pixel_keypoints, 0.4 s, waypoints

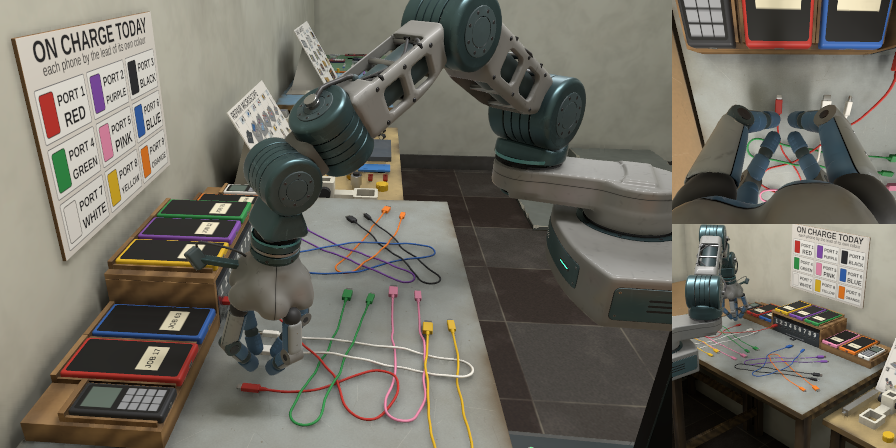R -95 173 741, -14 87 48, 76 -22 62, 22, tips 0 -20 157, 20 0 157, 0 20 158, -20 0 158. Base. Camera 530, 0 -91 -42

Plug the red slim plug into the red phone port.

R438592499416710496441698490t500500501i500500500m500499500r500500500 B500500500
